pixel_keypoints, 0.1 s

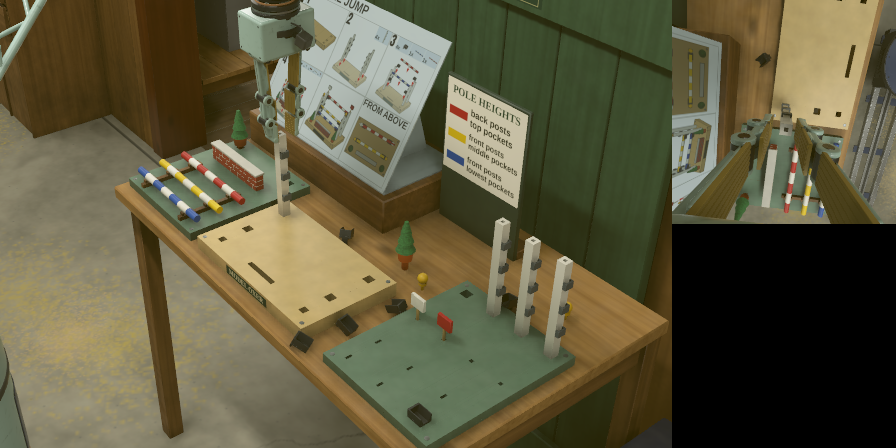R -106 -192 1918, 1 82 57, -80 35 -49, 34. Camera 1938, -1 -83 -56

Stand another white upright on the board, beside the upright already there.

R454255485469335486443348483
